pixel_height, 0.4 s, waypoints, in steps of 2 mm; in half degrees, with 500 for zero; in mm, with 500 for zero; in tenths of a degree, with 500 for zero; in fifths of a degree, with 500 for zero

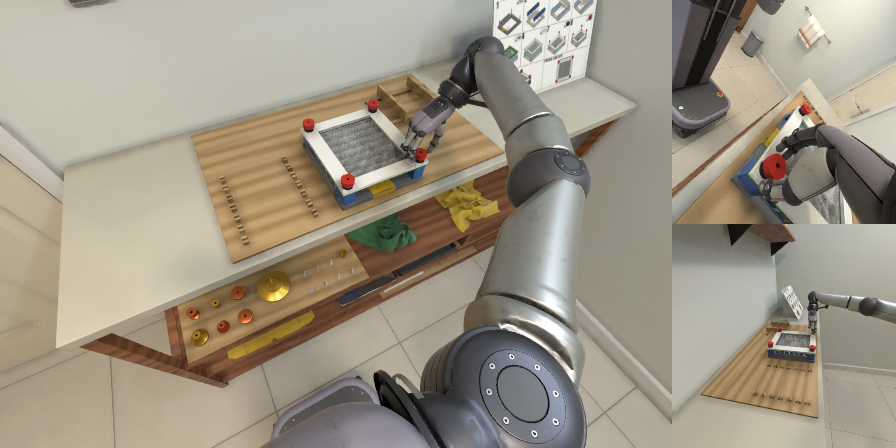R 189 442 496, 0 100 0, -89 0 -45, 38, tips 13 14 104, 20 65 105, 5 65 105, -8 33 56. Base. Head -27 56. Camera 1414, 0 83 56, 100 0 0

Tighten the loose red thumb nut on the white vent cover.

R420152486500501499488t500506500i500494500m500493500r500500499 B500500500
